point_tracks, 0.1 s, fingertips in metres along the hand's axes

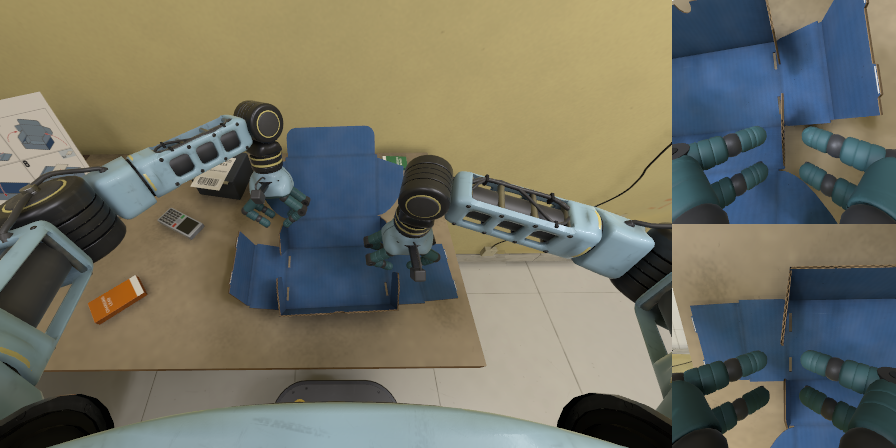R 122 74 563, 0 56 83, -100 4 -2, 26, tips 19 -21 109, 19 21 109, -19 21 109, -19 -21 109. L -123 2 617, 7 83 55, -99 0 12, 27, tips 19 22 109, 19 -22 109, -19 -22 109, -19 22 109. Base. Head 0 56. Camera 600, 0 -56 -83
0: (408.7, 227.4, 0.464)
1: (406.9, 259.4, 0.564)
2: (384.2, 260.3, 0.563)
3 thumb: (0.019, -0.021, 0.109)
4 index: (0.019, 0.021, 0.109)
5 middle: (-0.019, 0.021, 0.109)
6 ring: (-0.019, -0.021, 0.109)
10: (268.7, 173.4, 0.550)
11: (269.0, 223.9, 0.619)
12: (289.9, 223.9, 0.614)
13 thumb: (0.019, 0.022, 0.109)
14 index: (0.019, -0.022, 0.109)
15 middle: (-0.019, -0.022, 0.109)
16 ring: (-0.019, 0.022, 0.109)
base: (0.000, 0.000, 0.000)
head: (-0.002, 0.976)

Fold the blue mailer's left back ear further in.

0: (408.7, 227.4, 0.464)
1: (407.1, 259.4, 0.564)
2: (384.1, 260.3, 0.563)
5 middle: (-0.019, 0.022, 0.109)
10: (271.9, 180.0, 0.565)
11: (272.0, 229.8, 0.630)
12: (291.6, 229.6, 0.625)
13 thumb: (0.019, 0.020, 0.108)
14 index: (0.019, -0.019, 0.108)
15 middle: (-0.019, -0.019, 0.108)
16 ring: (-0.019, 0.019, 0.108)
